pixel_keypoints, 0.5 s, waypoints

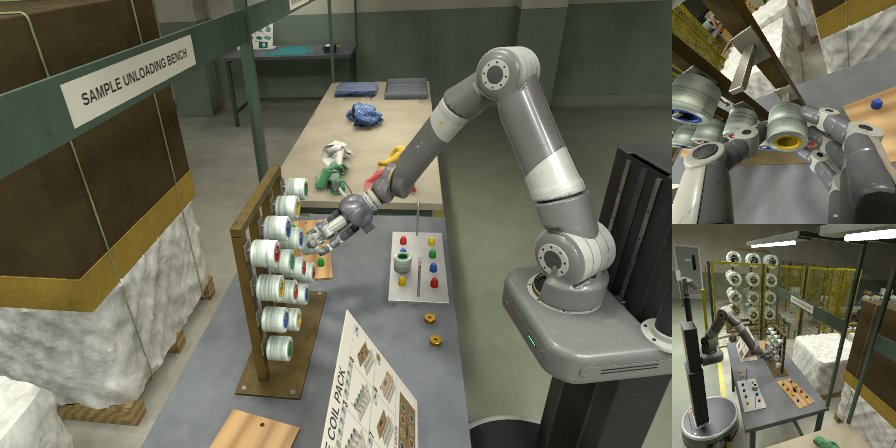R -52 48 1296, -79 60 12, 15 0 99, 49, tips 0 -33 174, 30 29 177, 0 40 178, -30 28 176. Base. Camera 902, -5 -87 -50

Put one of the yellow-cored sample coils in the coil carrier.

R525469497496520505501520493t500514497i500496499m500481496r500496500 B500500500
